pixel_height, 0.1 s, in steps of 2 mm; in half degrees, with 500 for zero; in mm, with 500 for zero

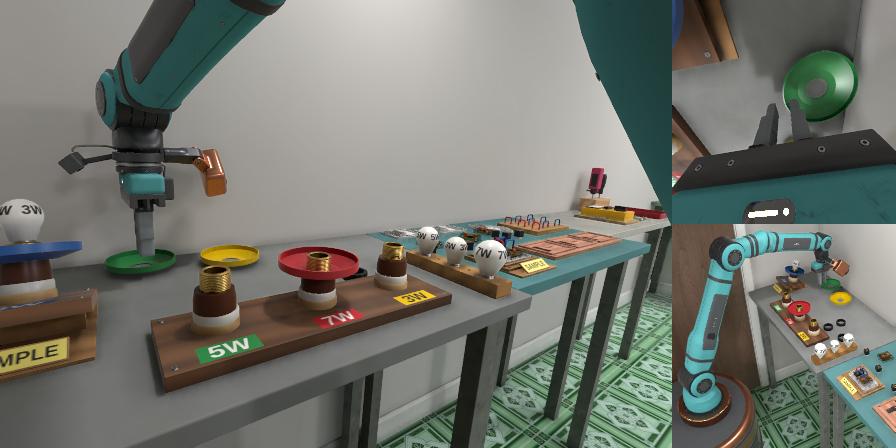R -304 168 531, 0 100 0, -61 0 79, 18. Camera 978, 1 21 98, 100 -5 0

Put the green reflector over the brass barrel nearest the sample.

R144250401500501500500
